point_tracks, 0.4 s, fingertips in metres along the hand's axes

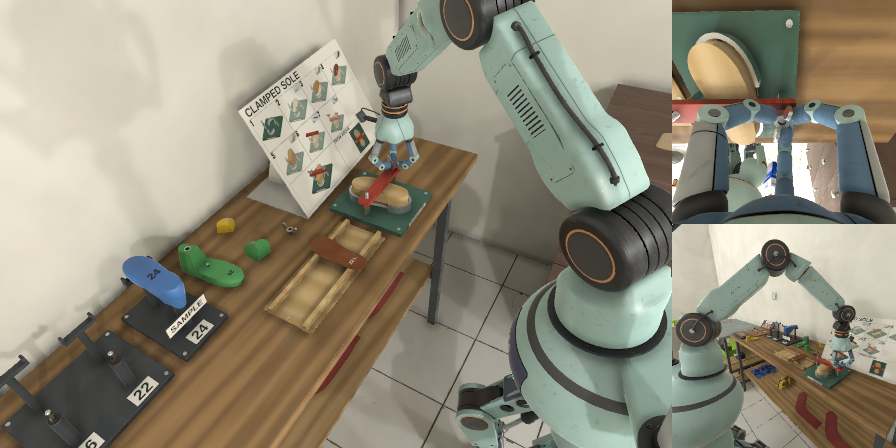R 143 -144 1203, 7 73 68, 89 -35 29, 13, tips 0 -17 133, 12 6 133, -11 8 133. Base. Camera 801, -7 -73 -68
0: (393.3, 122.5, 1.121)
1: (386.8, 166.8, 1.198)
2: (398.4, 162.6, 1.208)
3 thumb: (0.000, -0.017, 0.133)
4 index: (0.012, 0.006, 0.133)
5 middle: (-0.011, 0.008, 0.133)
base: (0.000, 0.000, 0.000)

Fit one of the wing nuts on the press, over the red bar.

0: (390.0, 110.7, 1.125)
1: (381.7, 158.9, 1.192)
2: (397.1, 148.1, 1.221)
3 thumb: (0.000, -0.031, 0.133)
4 index: (0.028, 0.016, 0.136)
5 middle: (-0.027, 0.017, 0.135)
